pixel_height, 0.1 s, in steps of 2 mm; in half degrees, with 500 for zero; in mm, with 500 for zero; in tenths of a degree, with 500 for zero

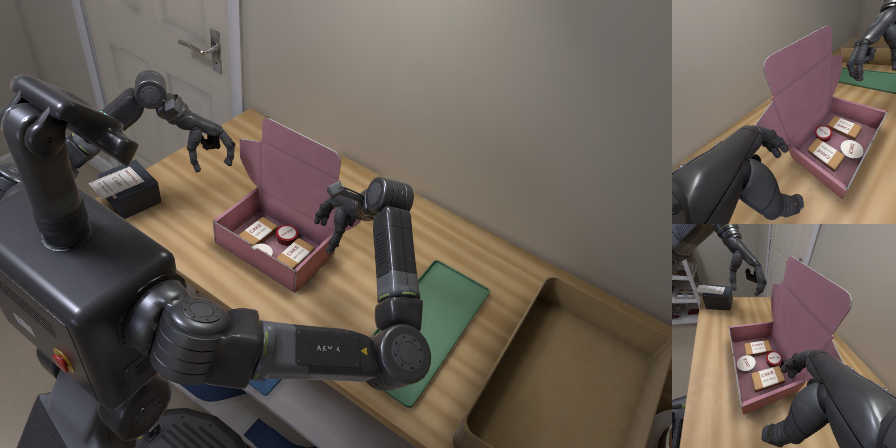R 59 853 835, -36 92 -15, -23 7 97, 77, tips 15 0 125, 24 93 125, 6 93 125, -10 40 66, -21 39 60. L -222 849 1045, 16 93 -32, -88 -1 -48, 62, tips 15 -8 125, 24 -85 125, 6 -85 125, -10 -40 66, -22 -39 59. Base. Camera 1893, 7 70 71, 100 -9 0

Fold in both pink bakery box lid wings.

R332224530495538510499t500500501i500500500m500501500r500500500l500500500 L218155531492468498501t500500500i500500500m500499500r500500500l500500500 B500500500
